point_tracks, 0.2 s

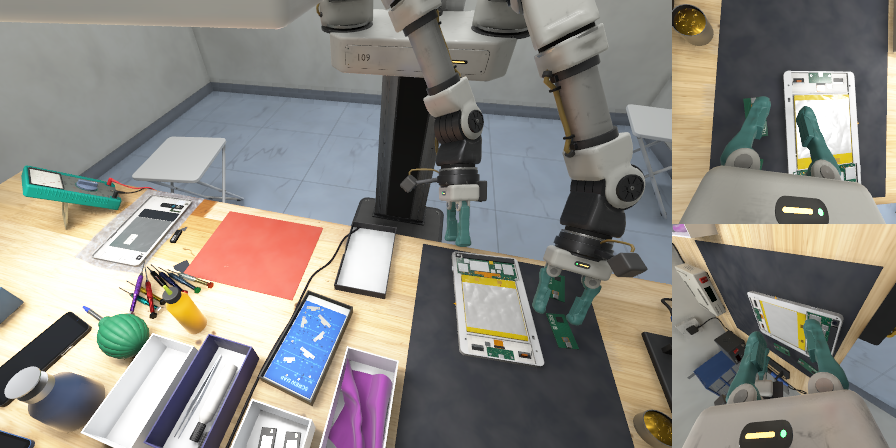R 218 21 548, 3 99 11, 4 -11 99, 43. L 342 131 470, -24 96 16, -90 -28 33, 30. Camera 513, -5 -69 -72
0: (456.9, 167.3, 0.535)
1: (462.9, 237.6, 0.516)
2: (450.3, 232.5, 0.579)
10: (585.9, 233.8, 0.450)
11: (538.6, 301.8, 0.478)
12: (575.9, 314.1, 0.461)

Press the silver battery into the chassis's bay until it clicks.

0: (426.9, 150.5, 0.538)
1: (432.8, 220.0, 0.516)
2: (421.4, 216.4, 0.585)
10: (574.6, 232.0, 0.457)
11: (529.7, 299.8, 0.484)
12: (566.2, 311.2, 0.468)
